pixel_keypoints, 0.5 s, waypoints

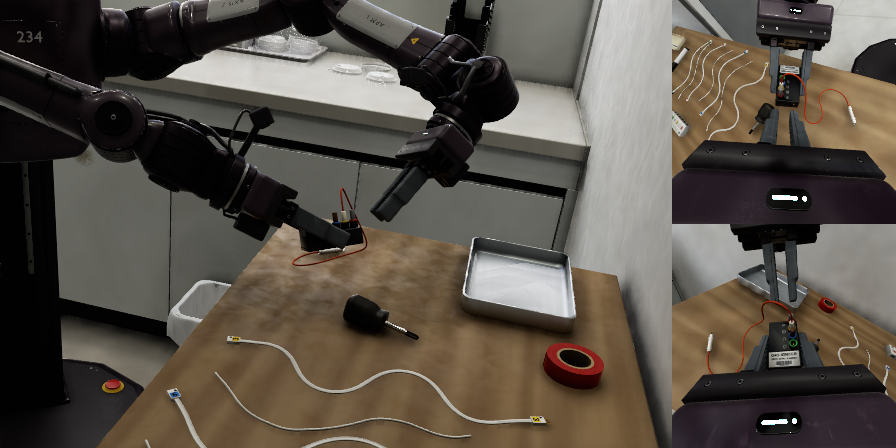R -4 15 903, 86 45 25, 26 4 -96, 40. L 61 -18 914, -65 75 -15, -27 -3 96, 15. Camera 454, 10 -91 -40

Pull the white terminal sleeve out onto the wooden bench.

R409450499490515494501518505 L602344487539453491550452486
